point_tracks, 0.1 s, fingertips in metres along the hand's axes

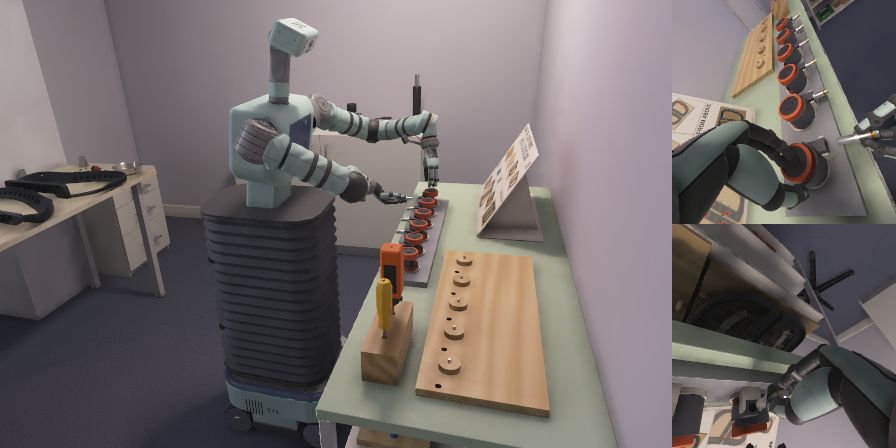R 237 -90 1734, 96 7 -29, 22 44 87, 2, tips 13 30 104, 20 44 106, 5 45 105. L 326 -149 1719, 1 85 53, -23 -52 83, 31, tips 13 -17 104, 20 -61 105, 5 -62 106. Base. Camera 661, -5 -92 -40
0: (369.0, 195.4, 1.769)
1: (401.8, 195.9, 1.725)
2: (402.5, 198.9, 1.744)
3 thumb: (0.013, 0.030, 0.104)
4 index: (0.020, 0.044, 0.106)
5 middle: (0.005, 0.045, 0.105)
10: (431.4, 148.6, 1.655)
11: (425.4, 177.1, 1.741)
12: (431.0, 183.7, 1.698)
13 thumb: (0.013, -0.017, 0.104)
14 index: (0.020, -0.061, 0.105)
15 middle: (0.005, -0.062, 0.106)
base: (0.000, 0.000, 0.000)

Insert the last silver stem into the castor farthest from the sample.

0: (371.3, 195.9, 1.760)
1: (404.7, 196.3, 1.722)
2: (405.1, 199.1, 1.740)
3 thumb: (0.014, 0.040, 0.101)
4 index: (0.018, 0.037, 0.104)
5 middle: (0.005, 0.043, 0.104)
10: (431.2, 149.3, 1.656)
11: (425.3, 177.8, 1.741)
12: (431.0, 184.3, 1.699)
13 thumb: (0.013, -0.018, 0.104)
14 index: (0.020, -0.062, 0.105)
